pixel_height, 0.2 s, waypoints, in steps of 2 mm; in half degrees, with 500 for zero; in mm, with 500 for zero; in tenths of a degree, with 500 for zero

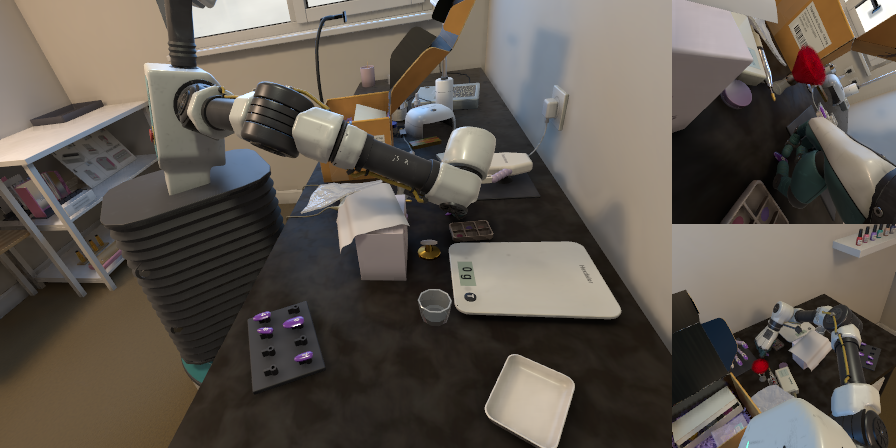R 190 442 656, 26 96 9, -22 -3 98, 0, tips 18 35 106, 18 57 109, 7 43 64, -10 41 58, -22 41 52. Base. Camera 1195, -9 55 83, 99 16 0

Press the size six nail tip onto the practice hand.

R453212375504498501499t500505498i501492496m500501499r499501499l500501499 B500500500
